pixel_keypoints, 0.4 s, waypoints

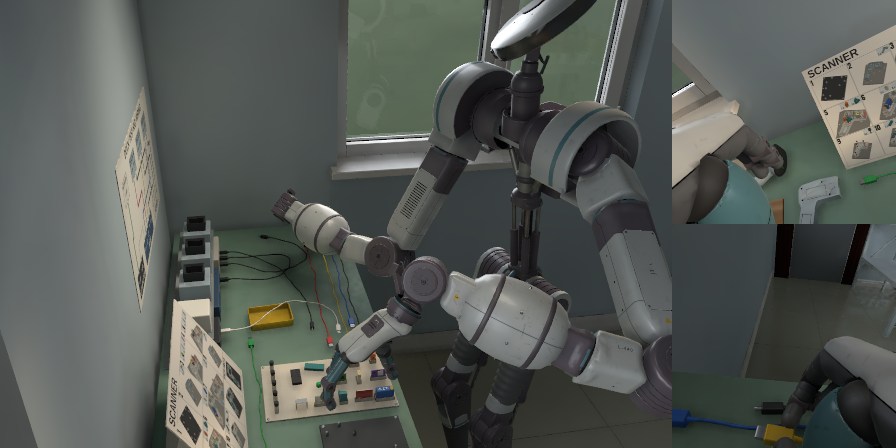R -49 69 2265, -1 59 81, 100 7 -4, 2, tips 25 40 133, 27 72 136, 9 54 81. L 48 310 1213, -1 87 48, 89 -22 40, 119, tips 21 14 152, 30 -130 154, 6 -130 154. Base. Camera 1911, 1 -87 -49

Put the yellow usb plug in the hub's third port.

R482494492481523492484523492t502517491i504483490m500501499 L525664500t500500500 B500500500
